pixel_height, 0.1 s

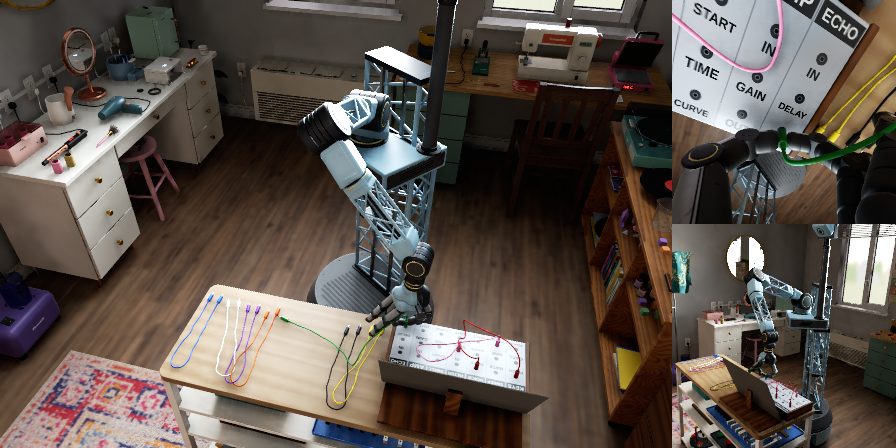R 221 1341 1127, -6 100 -1, -99 -6 -16, 5, tips 0 -17 157, 30 114 165, 0 12 159, -30 113 167. Base. Camera 1410, 0 63 77, 100 0 0

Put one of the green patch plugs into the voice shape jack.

R404322074500500500495t500520487i500492505m500470478r500496502 B500500500
